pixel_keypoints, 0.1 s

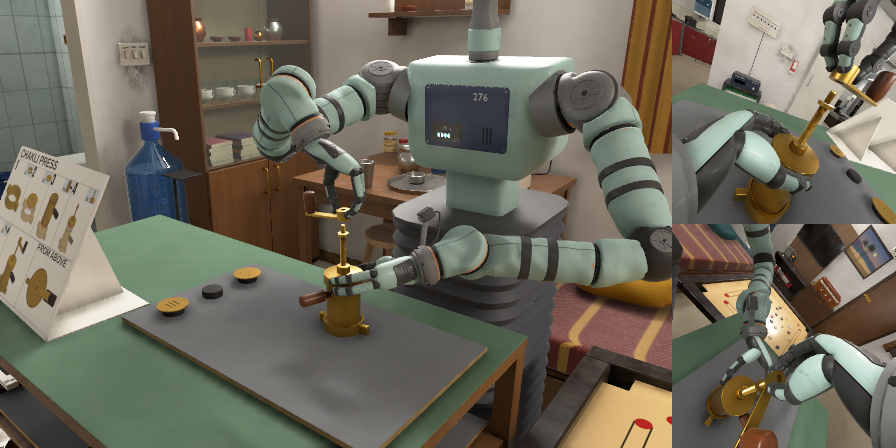R 12 -24 894, 1 95 32, 80 18 -57, 14, tips 13 25 104, 20 50 105, 5 52 105. L 19 89 929, -83 15 54, 49 -29 82, 60, tips 13 -3 105, 21 -76 105, 5 -76 105. Base. Camera 494, -1 -95 -32

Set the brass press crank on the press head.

R508367502502477497512480506t501517494i499494498m499491496 L575567500519567494501588507t501482499i499511500m500507499 B500500500
